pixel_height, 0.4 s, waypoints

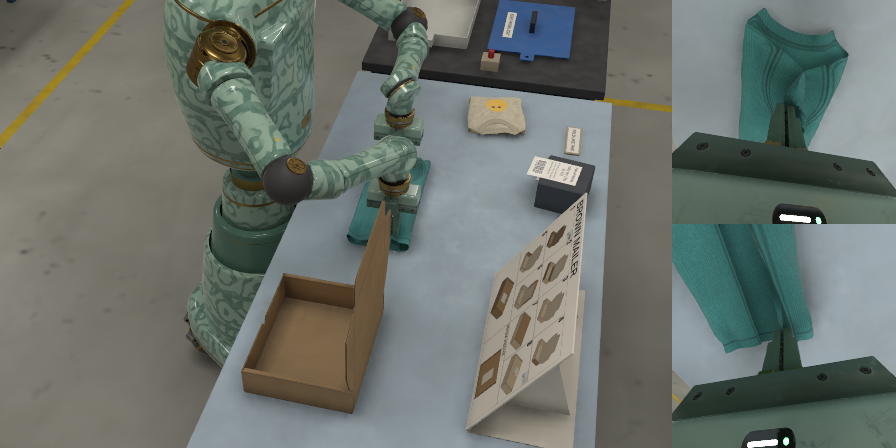R 109 1320 1479, 0 100 0, 97 0 -25, 2. L 131 1305 1706, 0 100 -1, 97 0 -25, 2. Base. Camera 1366, -1 66 75, 100 1 0

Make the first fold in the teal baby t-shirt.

R387229041499500499498 L394166045500500500498 B500500500
